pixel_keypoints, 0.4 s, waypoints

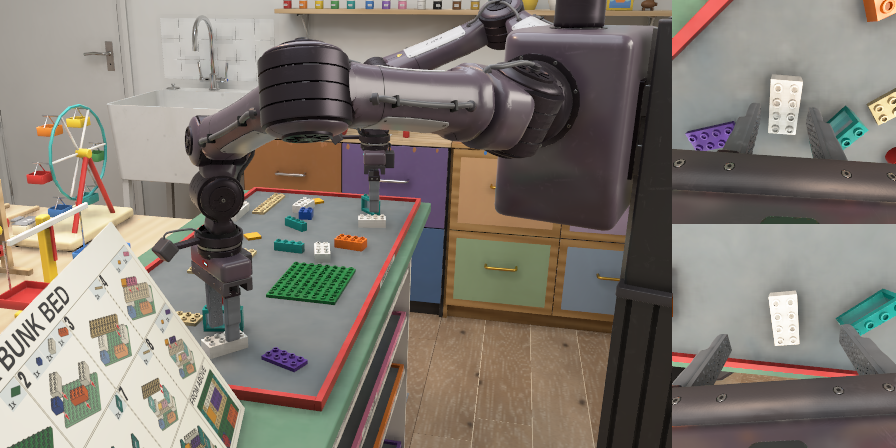R 87 -57 1620, 0 95 31, 3 -31 95, 110. L -170 154 1064, 0 95 32, -57 -26 78, 46. Base. Camera 530, 0 -95 -32

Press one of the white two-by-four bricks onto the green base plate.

R537386500 L385559506380656506399681506
